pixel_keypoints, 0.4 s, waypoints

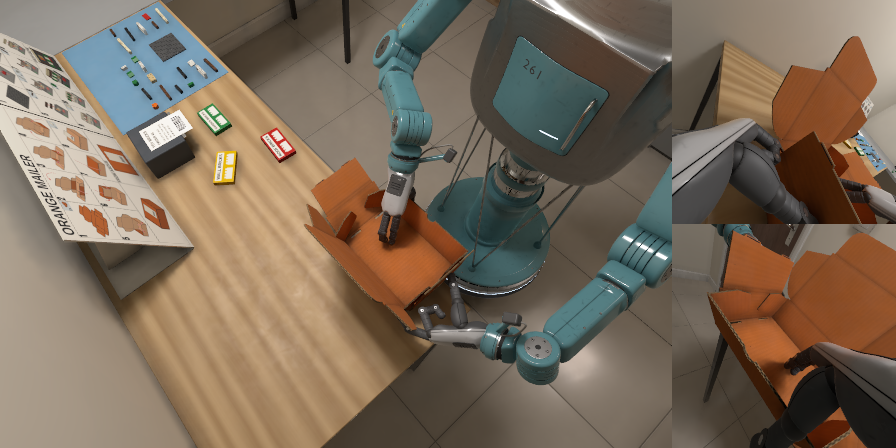R 148 -12 970, 19 45 87, -48 81 -32, 96, tips 16 -8 122, 21 106 124, 4 106 125. L 178 139 835, -35 -71 62, 81 -56 -18, 73, tips 14 13 123, 21 -42 64, 5 -109 125. Base. Camera 892, -6 -44 -89

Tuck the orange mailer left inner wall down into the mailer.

R558459522574464516553523528t500500500i499499500m498494503 L626672511611575507576611511t501500500i500500500m500502501 B500500500
